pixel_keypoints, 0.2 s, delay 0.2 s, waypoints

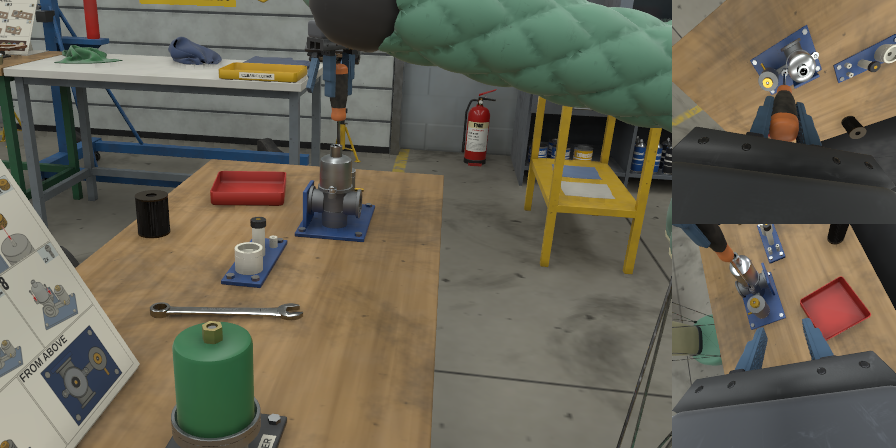R -24 -286 1406, -21 92 -32, -96 -12 26, 50. L 4 -245 1226, -2 93 36, -77 21 -60, 29. Camera 467, 2 -93 -36

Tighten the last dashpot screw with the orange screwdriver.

R499223500504296500472293500 L504197502497300510508298493
